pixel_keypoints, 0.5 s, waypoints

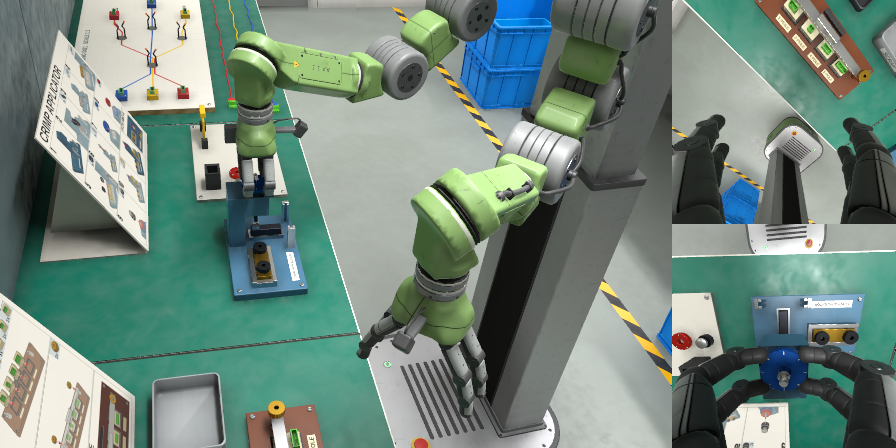R -148 -66 1266, -7 78 62, 21 62 -75, 27, tips 18 -22 129, 18 22 129, -18 22 129, -18 -22 129. L 108 185 877, -7 78 63, -82 -40 41, 126, tips 18 74 147, 18 -74 147, -18 -74 147, -18 74 147. Base. Camera 1681, 7 -78 -62

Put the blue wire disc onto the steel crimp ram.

R419361501418433502421458499t500498500i500501500m500501500r500499500 L596617500534676500633758500 B500500500
